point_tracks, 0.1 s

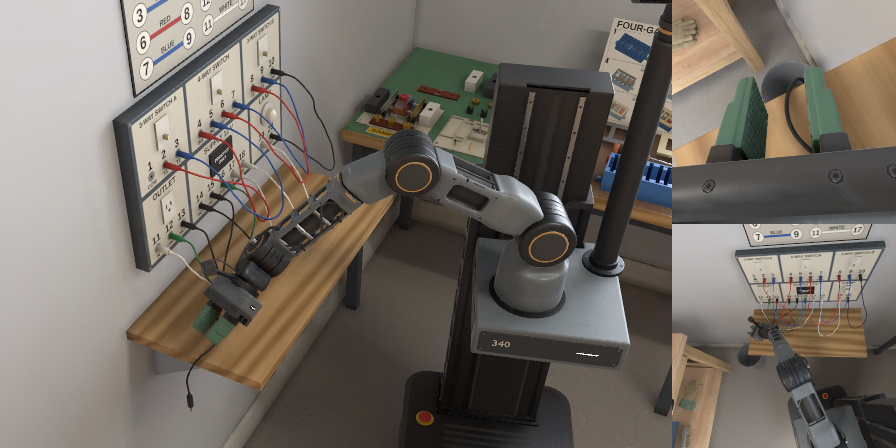R -246 207 1603, -60 78 -16, -71 -43 55, 30. Base. Camera 1213, 3 -79 -62
0: (246.0, 280.9, 1.623)
1: (215.6, 336.9, 1.590)
2: (199.2, 323.8, 1.617)
base: (0.000, 0.000, 0.000)

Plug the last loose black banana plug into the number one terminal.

0: (246.7, 289.4, 1.634)
1: (216.3, 344.7, 1.601)
2: (202.2, 333.8, 1.624)
